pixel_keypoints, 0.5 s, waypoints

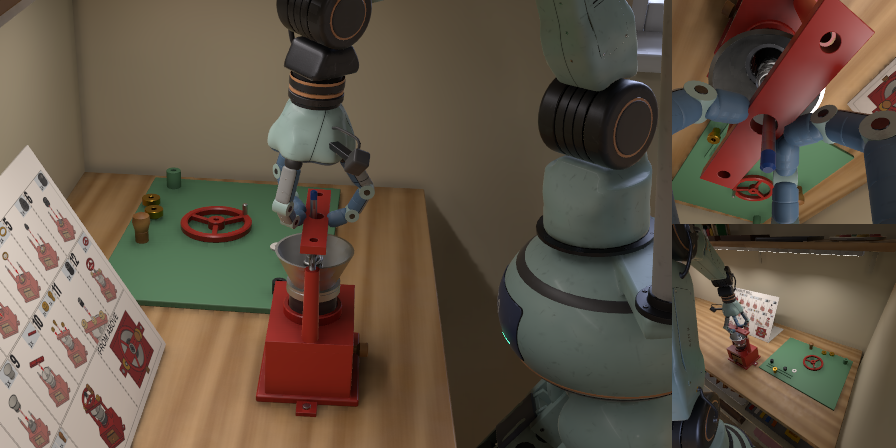R -36 -1 1123, -9 88 47, -99 -6 -8, 19, tips 0 -32 133, 3 7 132, -10 7 130. Base. Camera 692, 4 -90 -44

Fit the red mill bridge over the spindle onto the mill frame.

R475378508477521507457519508t500511495i493486490m506495495 B500500500
